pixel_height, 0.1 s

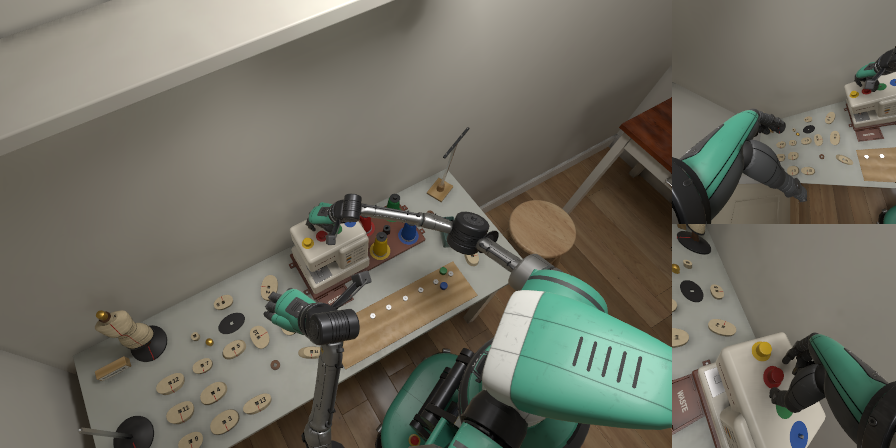R -89 1241 651, 3 100 0, -91 3 42, 27, tips 15 19 124, 15 78 125, 6 44 73, -10 41 64, -22 40 57. L -101 890 270, 0 100 0, 79 0 -61, 96, tips 15 12 123, 21 -106 124, 4 -106 125, -13 -107 122, -28 -104 102. Base. Camera 1507, -3 88 48, 100 4 0

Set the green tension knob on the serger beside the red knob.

R331228287499494501499t500500500i500497500m500500501r500500501l500500501 L302316617 B500500500
